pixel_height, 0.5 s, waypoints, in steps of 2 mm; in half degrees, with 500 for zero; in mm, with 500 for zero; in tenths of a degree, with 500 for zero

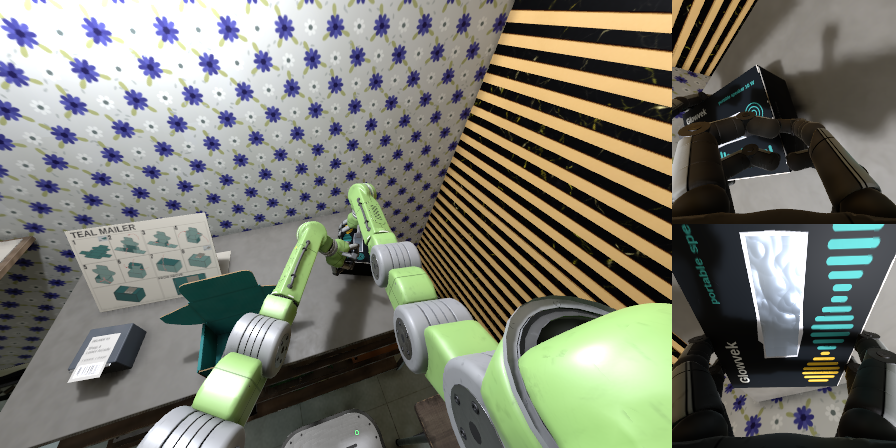R 92 705 650, 2 98 19, -100 0 8, 126, tips 18 -77 144, 18 77 143, -18 77 144, -18 -76 144. L 62 690 491, 53 83 19, -40 44 -81, 0, tips 0 -4 142, 18 -11 108, -18 -12 108, -18 11 108. Base. Camera 1583, 0 70 71, 100 0 0

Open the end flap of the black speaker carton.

R357236436499498500497t500511504i500478506m500467508r500535508 L351268443499500501506t497515505i500500500m500500500r500500500 B500500500
